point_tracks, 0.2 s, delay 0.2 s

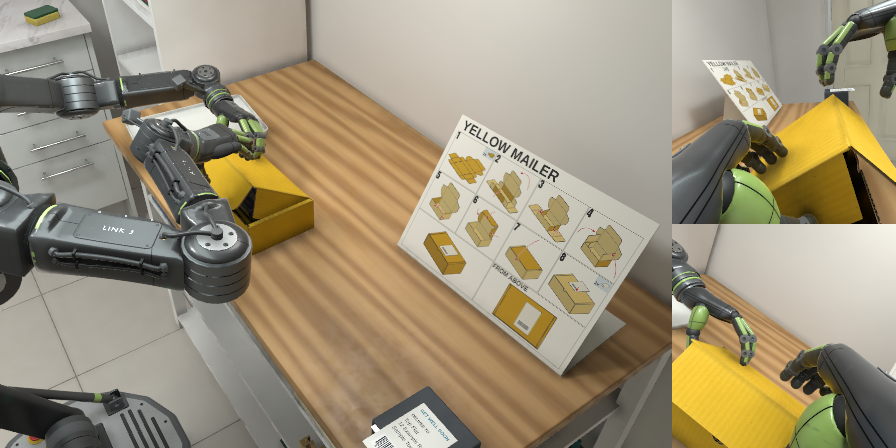R -224 -117 1243, 8 49 87, 65 -69 33, 73, tips 14 3 124, 21 91 126, 4 91 125, -13 91 121, -27 92 108. L -223 -153 1417, 5 100 -8, -80 9 59, 66, tips 21 -10 125, 21 -91 125, 4 -91 125, -12 -86 122, -27 -86 109. Base. Camera 1761, 0 -76 -65
0: (205.6, 125.5, 1.139)
1: (204.2, 179.3, 1.228)
2: (237.6, 148.0, 1.259)
3: (0.014, 0.003, 0.124)
4: (0.021, 0.091, 0.126)
5: (0.004, 0.091, 0.125)
6: (-0.013, 0.091, 0.121)
7: (-0.027, 0.092, 0.108)
10: (233.3, 102.1, 1.426)
11: (221.9, 157.6, 1.442)
12: (249.2, 151.7, 1.391)
13: (0.021, -0.010, 0.125)
14: (0.021, -0.091, 0.125)
15: (0.004, -0.091, 0.125)
16: (-0.012, -0.086, 0.122)
17: (-0.027, -0.086, 0.109)
base: (0.000, 0.000, 0.000)

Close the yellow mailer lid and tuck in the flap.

0: (202.8, 112.0, 1.186)
1: (202.9, 167.7, 1.269)
2: (236.0, 139.1, 1.301)
3: (0.015, 0.003, 0.124)
4: (0.021, 0.091, 0.125)
10: (233.0, 105.5, 1.431)
11: (220.5, 160.7, 1.450)
12: (249.5, 155.2, 1.396)
13: (0.014, -0.002, 0.124)
14: (0.021, -0.090, 0.125)
15: (0.004, -0.088, 0.125)
